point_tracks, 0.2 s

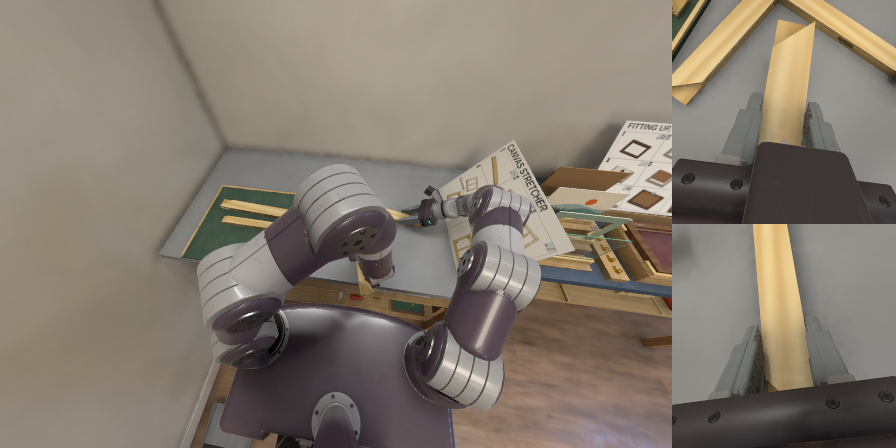R 265 -29 878, -72 13 68, 35 -77 53, 40. L 73 50 715, -8 -21 98, 100 -7 7, 40. Base. Camera 735, 0 -56 -83
0: (434.0, 210.2, 0.796)
1: (401.2, 221.4, 0.862)
2: (404.2, 209.9, 0.894)
10: (365.9, 250.9, 0.598)
11: (367.0, 237.9, 0.717)
12: (348.6, 239.4, 0.713)
base: (0.000, 0.000, 0.000)

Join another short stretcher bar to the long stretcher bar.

0: (434.0, 210.3, 0.796)
1: (401.6, 220.4, 0.865)
2: (404.0, 210.8, 0.891)
10: (384.1, 254.2, 0.593)
11: (385.5, 241.8, 0.710)
12: (369.8, 240.7, 0.712)
